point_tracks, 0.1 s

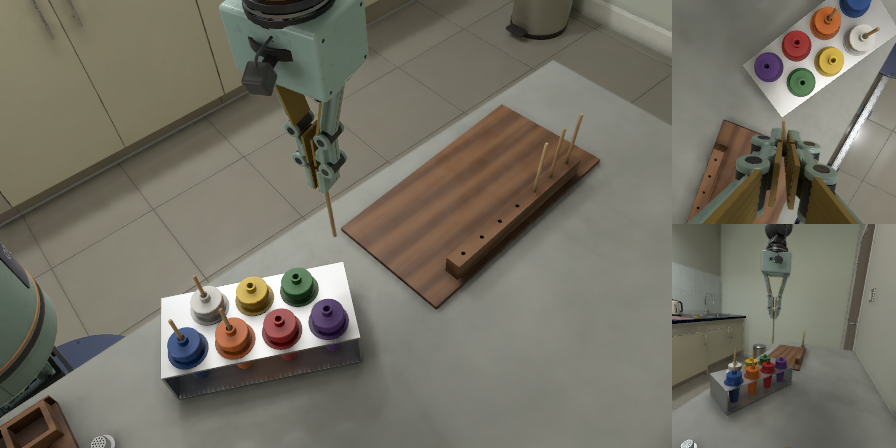R -18 -67 741, 11 60 79, -82 -39 41, 4. Base. Camera 1633, -9 -61 -79
0: (307.3, 96.1, 0.646)
1: (328.8, 173.3, 0.736)
2: (313.5, 166.6, 0.746)
base: (0.000, 0.000, 0.000)

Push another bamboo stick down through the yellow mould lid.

0: (263.5, 111.7, 0.638)
1: (287.5, 188.0, 0.728)
2: (274.9, 182.0, 0.736)
